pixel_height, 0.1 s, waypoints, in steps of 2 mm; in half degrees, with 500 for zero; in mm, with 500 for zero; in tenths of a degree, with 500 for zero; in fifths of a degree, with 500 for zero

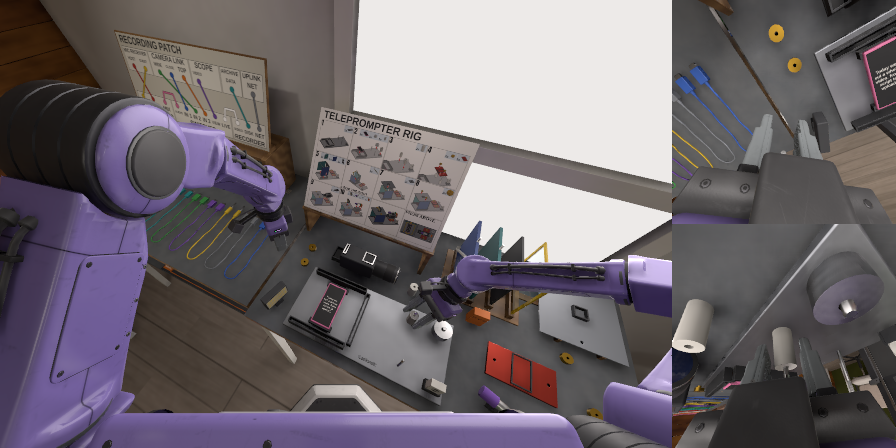R 212 684 220, -50 85 -18, 34 0 -94, 37. L -159 574 394, -1 100 -1, 43 0 -90, 29. Base. Head 0 52. Camera 1531, 0 78 62, 100 0 0

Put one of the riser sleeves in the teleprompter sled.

R413315427500501500500 L279240478500500499500 B500500499 E503500
